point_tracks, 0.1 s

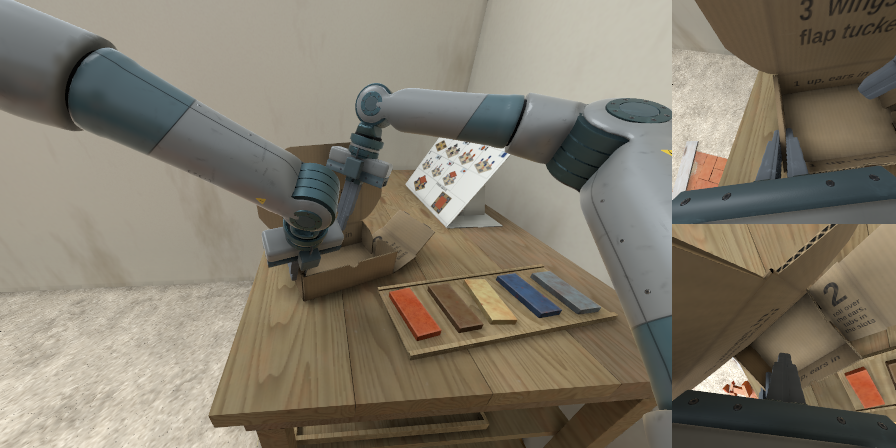R 11 3 562, -27 88 39, 87 39 -29, 0. L -84 106 525, -20 54 82, 92 -19 35, 9. Base. Head -8 28. Camera 389, 0 -88 -48
0: (355.0, 175.1, 0.516)
1: (336.0, 222.4, 0.565)
2: (343.4, 225.8, 0.559)
10: (301.3, 246.0, 0.427)
11: (303.0, 269.8, 0.530)
12: (290.3, 273.2, 0.520)
base: (0.000, 0.000, 0.000)
head: (-0.141, 0.496)

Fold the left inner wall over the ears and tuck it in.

0: (329.9, 178.3, 0.497)
1: (310.8, 227.2, 0.543)
2: (318.6, 230.6, 0.538)
10: (301.0, 246.2, 0.427)
11: (302.5, 269.9, 0.530)
12: (290.7, 273.1, 0.520)
